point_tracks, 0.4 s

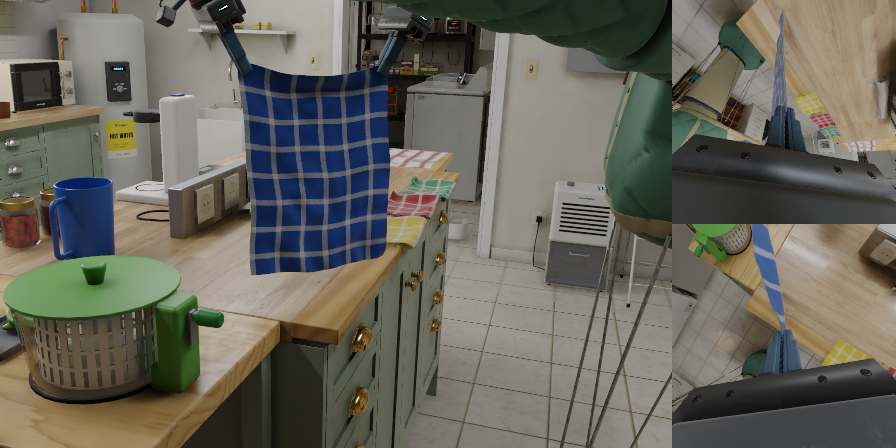R 90 -298 1273, -44 89 5, -43 -26 86, 2. L -161 -275 1155, 40 80 45, -43 -27 86, 2. Base. Camera 1400, 2 -96 -28
0: (409.7, 11.0, 1.267)
1: (384.4, 68.2, 1.263)
2: (378.8, 67.5, 1.282)
10: (208.8, -0.2, 1.101)
11: (240.4, 64.8, 1.164)
12: (244.3, 65.6, 1.145)
base: (0.000, 0.000, 0.000)

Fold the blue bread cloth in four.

0: (409.2, 11.2, 1.268)
1: (383.8, 68.4, 1.265)
2: (378.6, 67.8, 1.282)
10: (208.3, 0.4, 1.102)
11: (240.1, 65.3, 1.164)
12: (243.6, 66.0, 1.147)
base: (-0.007, -0.088, 0.000)
